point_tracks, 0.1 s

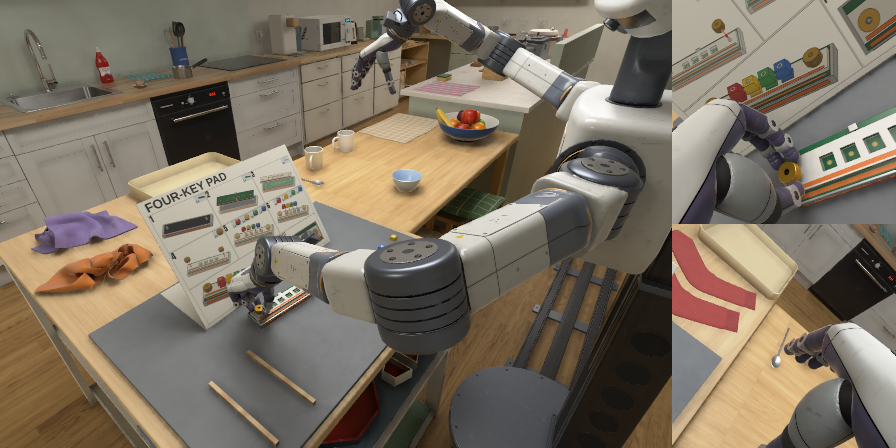R 100 -369 1025, 3 85 53, -83 -28 49, 96, tips 15 -12 123, 21 106 124, 4 106 125, -13 107 122, -28 104 102. L -166 182 825, 3 85 53, 79 30 -53, 17, tips 16 -32 124, 24 -63 125, 6 -65 125, -10 -43 56, -22 -42 51. Base. Camera 633, -3 -85 -53
0: (373.0, 37.5, 0.962)
1: (391.2, 88.8, 0.997)
2: (353.6, 84.5, 1.054)
3: (0.015, -0.012, 0.123)
4: (0.021, 0.106, 0.124)
5: (0.004, 0.106, 0.125)
6: (-0.013, 0.107, 0.122)
7: (-0.028, 0.104, 0.102)
10: (250.9, 262.9, 0.762)
11: (264.8, 310.2, 0.816)
12: (253.2, 303.1, 0.835)
13: (0.016, -0.032, 0.124)
14: (0.024, -0.063, 0.125)
15: (0.006, -0.065, 0.125)
16: (-0.010, -0.043, 0.056)
17: (-0.022, -0.042, 0.051)
base: (0.000, 0.000, 0.000)

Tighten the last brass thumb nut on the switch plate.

0: (373.0, 37.5, 0.962)
1: (391.1, 88.8, 0.997)
2: (353.5, 84.5, 1.053)
10: (250.9, 263.0, 0.762)
11: (266.5, 308.7, 0.819)
12: (251.5, 304.7, 0.831)
13: (0.015, -0.032, 0.123)
15: (0.006, -0.064, 0.125)
